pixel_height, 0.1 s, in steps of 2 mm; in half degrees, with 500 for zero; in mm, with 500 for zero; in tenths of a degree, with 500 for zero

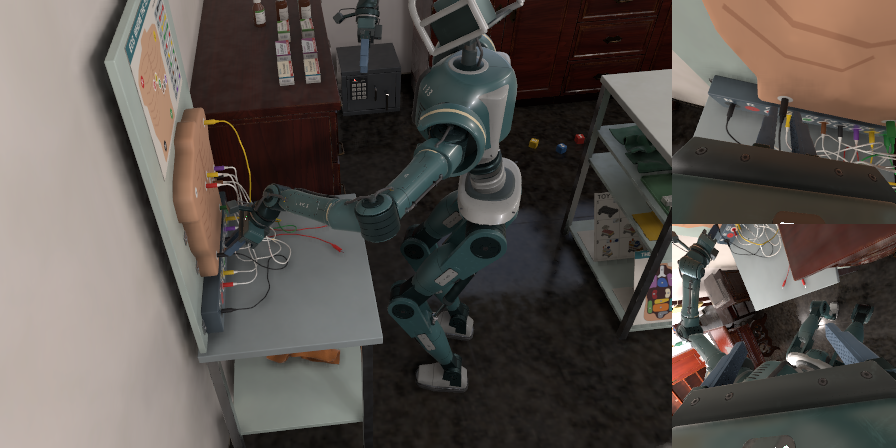R 43 851 1585, -10 80 -59, 3 59 80, 110. L -323 1103 1120, -68 73 -6, -9 0 100, 19. Base. Camera 2028, -3 68 73, 100 4 0

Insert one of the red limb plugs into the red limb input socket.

R363065589 L246243465500500499500 B500500500
